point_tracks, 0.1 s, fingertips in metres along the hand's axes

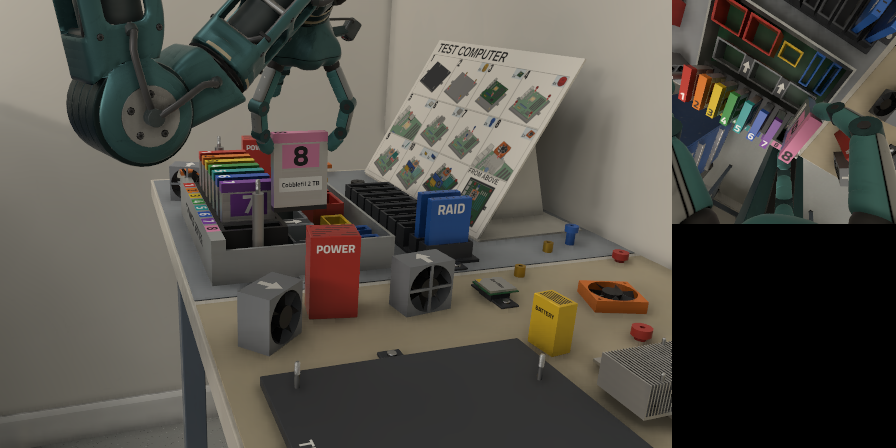R -52 -116 850, -9 87 48, 31 48 -82, 123, tips 0 -116 131, 41 23 154, -40 23 154. Base. Camera 331, 3 -95 -32
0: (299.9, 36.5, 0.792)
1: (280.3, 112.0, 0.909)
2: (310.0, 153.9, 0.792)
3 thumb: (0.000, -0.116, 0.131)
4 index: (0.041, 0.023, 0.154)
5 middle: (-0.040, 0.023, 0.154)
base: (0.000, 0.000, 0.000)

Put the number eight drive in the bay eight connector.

0: (263.9, 37.9, 0.779)
1: (249.3, 116.6, 0.889)
2: (272.2, 154.8, 0.784)
3 thumb: (0.000, -0.116, 0.132)
4 index: (0.022, 0.013, 0.150)
5 middle: (-0.022, 0.013, 0.150)
